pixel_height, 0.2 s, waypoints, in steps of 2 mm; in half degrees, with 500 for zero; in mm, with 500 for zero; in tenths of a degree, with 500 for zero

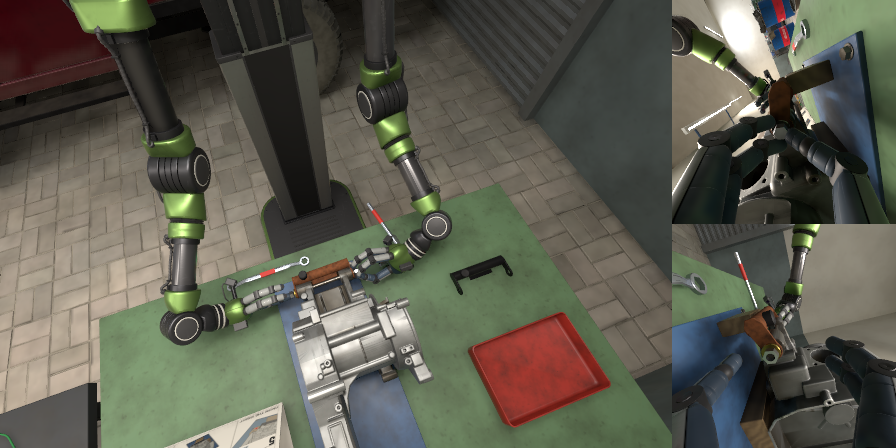R -172 799 197, 95 -1 32, 4 -99 -14, 92, tips 0 -56 146, 12 53 147, -12 53 147. L 19 817 258, -95 0 -33, 15 89 -42, 3, tips 0 10 141, 12 -18 147, -12 -3 142. Base. Camera 1682, -4 90 44, 100 5 0

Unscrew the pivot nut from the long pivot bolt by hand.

R284295433543499515466t500517500i500480500m500481500 L357270432500500499497t500493497i500515494m500500500 B500500500
